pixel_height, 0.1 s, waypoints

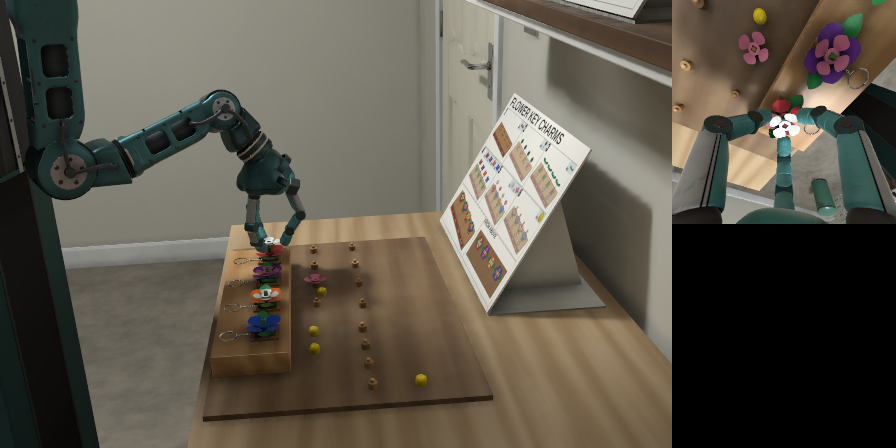R -143 508 1267, -2 100 0, -100 -2 -8, 35, tips 0 -25 152, 23 13 152, -22 13 153. Base. Camera 592, -2 36 93, 100 5 0

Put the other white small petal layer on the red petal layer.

R269241077500499501486t500502499i498499500m502498499
